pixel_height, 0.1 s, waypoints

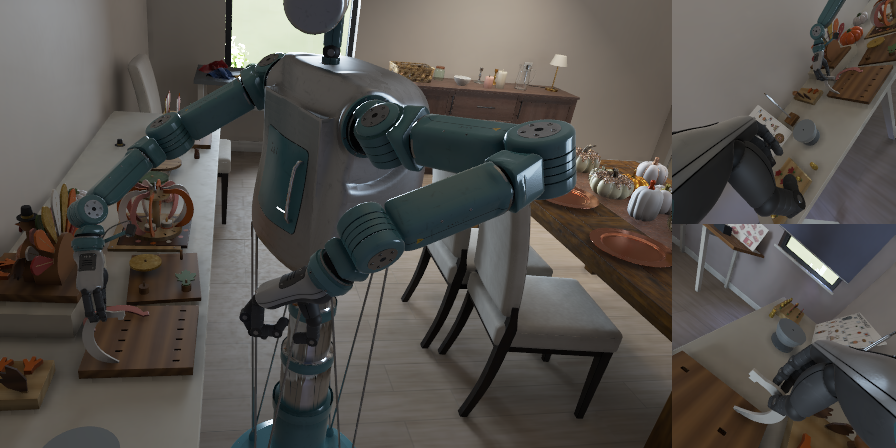R -438 742 979, 9 100 1, 17 0 -99, 13, tips 15 33 124, 23 61 126, 6 61 125. L -27 497 620, 0 100 0, 100 0 -9, 20, tips 17 -22 106, 17 -71 108, 6 -44 74. Base. Camera 907, 5 43 90, 99 -11 0

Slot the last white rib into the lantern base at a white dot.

R100312162500500500501t499499500i500500500m500500501 L279342411501499500499t501501501m500500498 B500500500
